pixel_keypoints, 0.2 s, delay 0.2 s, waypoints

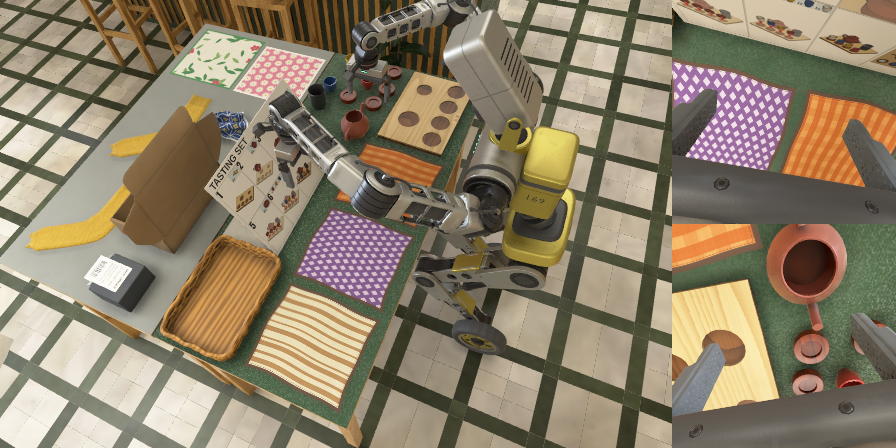R 101 -405 1458, 10 52 85, -91 -31 29, 110. L -94 -152 1239, 10 52 85, 40 -80 44, 110. Base. Camera 1186, -10 -52 -85

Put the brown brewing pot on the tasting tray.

R516280517538332516500317515 L456367500 B499500500
